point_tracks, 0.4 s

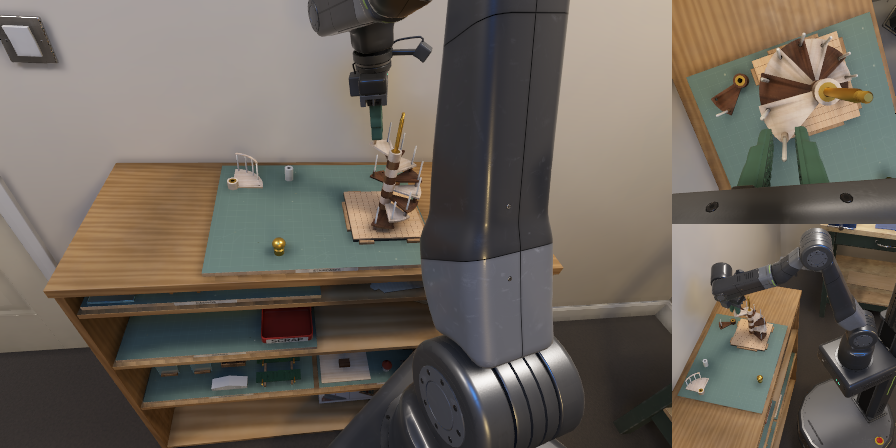R 82 -187 742, 13 76 64, -12 65 -75, 20. Base. Camera 1409, 7 -74 -67
0: (372.6, 67.5, 0.665)
1: (376.7, 124.6, 0.757)
2: (375.9, 133.9, 0.727)
base: (0.000, 0.000, 0.000)

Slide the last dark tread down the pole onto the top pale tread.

0: (362.5, 30.1, 0.628)
1: (367.9, 94.4, 0.721)
2: (367.3, 103.1, 0.692)
